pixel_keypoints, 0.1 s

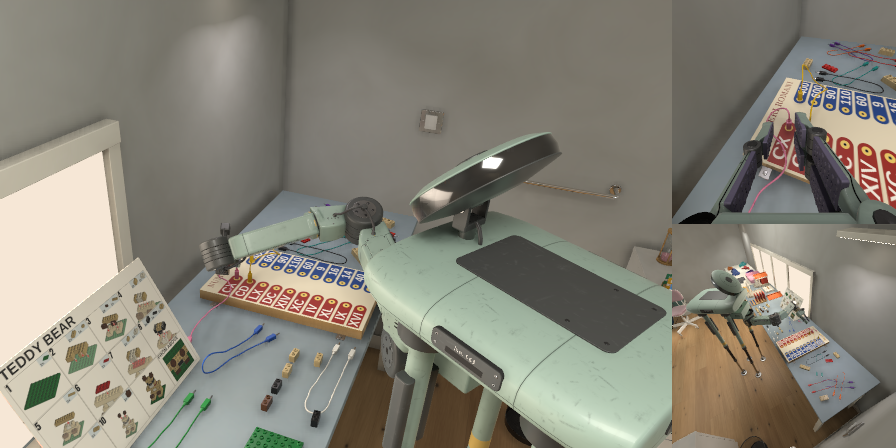R -297 96 1523, -8 11 99, 100 6 7, 26. Base. Camera 1749, 7 -88 -47

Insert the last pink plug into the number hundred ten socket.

R382531480379546479395547479 B500500500
